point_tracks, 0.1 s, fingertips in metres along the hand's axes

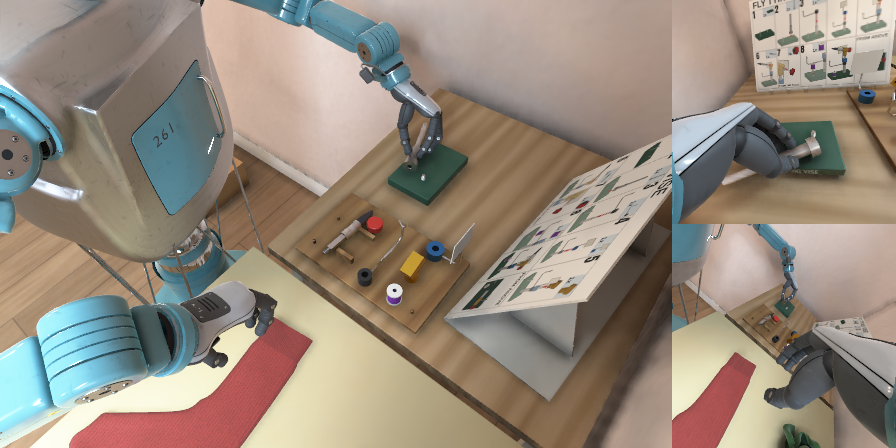R -120 142 570, 7 60 79, 65 -63 42, 41, tips 15 19 124, 24 74 126, 6 75 125. L 166 -153 963, -7 91 40, -97 -16 20, 11, tips 15 -32 124, 24 -56 125, 6 -59 125. Base. Camera 1507, -7 -60 -79
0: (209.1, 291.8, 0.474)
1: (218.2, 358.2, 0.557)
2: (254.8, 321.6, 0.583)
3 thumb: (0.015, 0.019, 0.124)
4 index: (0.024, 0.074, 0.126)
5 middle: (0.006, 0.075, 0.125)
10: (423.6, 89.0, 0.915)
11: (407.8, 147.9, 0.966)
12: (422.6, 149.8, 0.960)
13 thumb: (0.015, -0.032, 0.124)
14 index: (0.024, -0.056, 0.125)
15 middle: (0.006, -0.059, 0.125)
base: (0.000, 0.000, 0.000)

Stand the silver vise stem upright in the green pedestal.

0: (208.9, 291.7, 0.474)
1: (217.8, 358.2, 0.557)
2: (254.6, 321.6, 0.583)
5 middle: (0.006, 0.074, 0.125)
10: (424.4, 82.1, 0.902)
11: (411.0, 142.5, 0.952)
12: (420.8, 143.7, 0.948)
13 thumb: (0.018, -0.056, 0.115)
14 index: (0.022, -0.044, 0.121)
15 middle: (0.006, -0.050, 0.120)
